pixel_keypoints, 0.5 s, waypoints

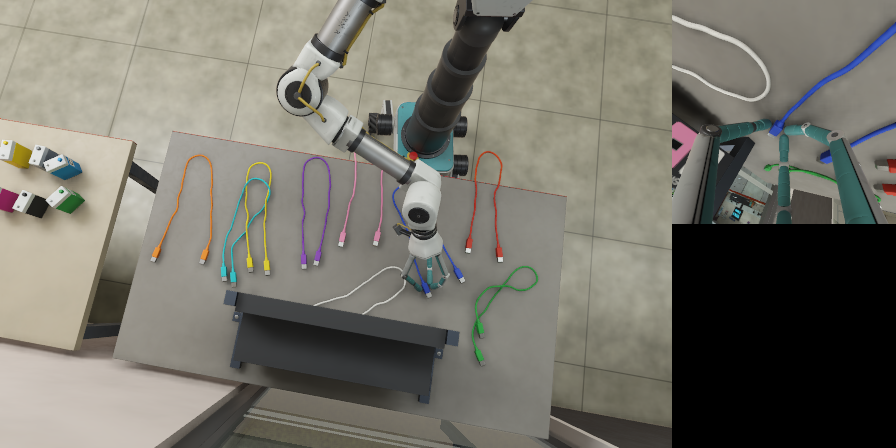R 251 161 1195, 21 70 68, 93 -36 10, 17, tips 0 -29 200, 6 4 199, -8 5 199. Base. Camera 1218, 0 -20 -98

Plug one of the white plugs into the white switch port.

R589544501589589502595586500t500528492i488491493m511492494 B500500500
